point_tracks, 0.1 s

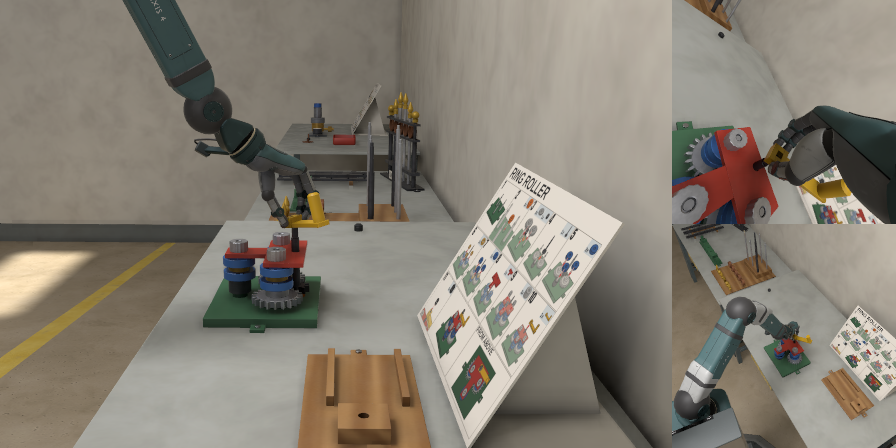R -75 -12 1249, 20 96 19, 83 -26 48, 20, tips 14 29 124, 24 63 125, 7 64 125. Base. Camera 437, 1 -97 -23
0: (277.1, 147.7, 1.227)
1: (281.8, 218.9, 1.240)
2: (301.6, 213.0, 1.259)
3: (0.014, 0.029, 0.124)
4: (0.024, 0.063, 0.125)
5: (0.007, 0.064, 0.125)
base: (0.000, 0.000, 0.000)

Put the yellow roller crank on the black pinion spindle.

0: (278.4, 150.4, 1.225)
1: (286.2, 220.5, 1.243)
2: (298.7, 216.8, 1.254)
3: (0.019, 0.059, 0.112)
4: (0.021, 0.046, 0.118)
5: (0.006, 0.049, 0.119)
